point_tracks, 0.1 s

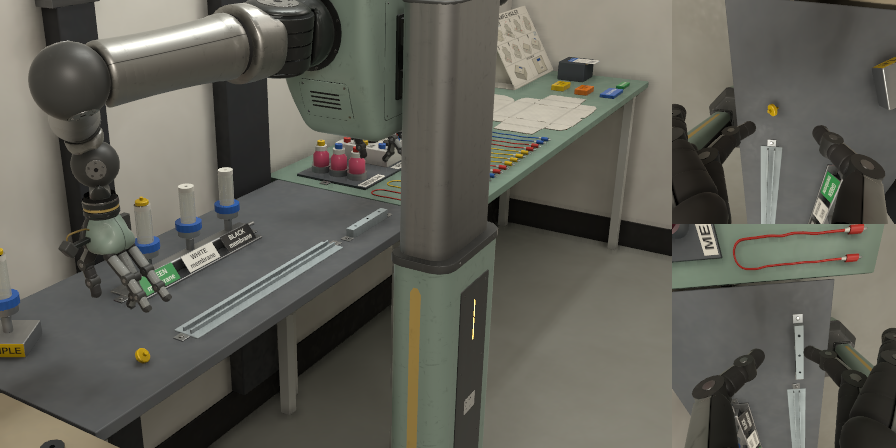R 95 -174 2157, 2 93 36, 84 18 -52, 45, tips 0 -32 145, 23 102 129, 0 31 147, -23 102 129. L -381 120 1491, 3 93 36, -84 -17 52, 66, tips 0 43 145, 23 -102 129, 0 -41 146, -23 -103 129. Base. Camera 806, -1 -93 -38
0: (373.1, 105.0, 2.114)
1: (362.4, 150.8, 2.173)
2: (384.9, 154.4, 2.140)
3: (0.000, -0.032, 0.145)
4: (0.023, 0.102, 0.129)
5: (0.000, 0.031, 0.147)
6: (-0.023, 0.102, 0.129)
10: (103.3, 228.0, 1.448)
11: (94.8, 287.9, 1.513)
12: (130.3, 298.6, 1.469)
13: (0.000, 0.043, 0.145)
14: (0.023, -0.102, 0.129)
15: (0.000, -0.041, 0.146)
16: (-0.023, -0.103, 0.129)
base: (0.000, 0.000, 0.000)

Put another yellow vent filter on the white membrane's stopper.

0: (373.9, 105.9, 2.114)
1: (363.3, 151.6, 2.175)
2: (385.8, 155.1, 2.141)
3: (0.000, -0.031, 0.145)
10: (103.3, 228.1, 1.448)
11: (94.9, 288.0, 1.513)
12: (130.4, 298.7, 1.469)
16: (-0.023, -0.102, 0.129)
